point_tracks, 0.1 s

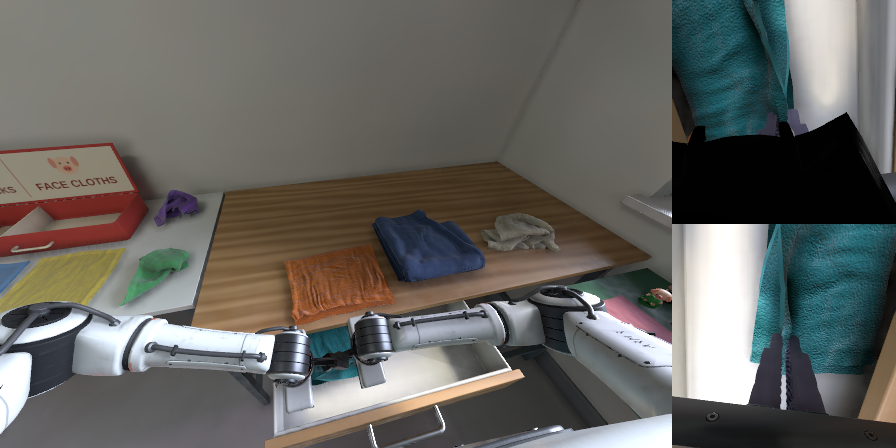R 57 357 593, -3 61 79, -21 -78 60, 6. L -80 376 546, -3 65 76, 21 74 -64, 9. Base. Head -12 42. Camera 1369, 0 -74 -67
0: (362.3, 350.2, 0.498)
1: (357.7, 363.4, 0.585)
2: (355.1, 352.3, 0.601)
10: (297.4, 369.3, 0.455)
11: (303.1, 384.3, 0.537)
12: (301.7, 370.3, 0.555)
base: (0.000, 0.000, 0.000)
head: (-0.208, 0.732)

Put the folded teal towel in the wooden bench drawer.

0: (361.7, 350.2, 0.502)
1: (357.1, 362.5, 0.590)
2: (354.7, 352.2, 0.604)
10: (297.4, 369.2, 0.455)
11: (302.9, 383.2, 0.538)
12: (301.8, 371.4, 0.554)
head: (-0.206, 0.731)
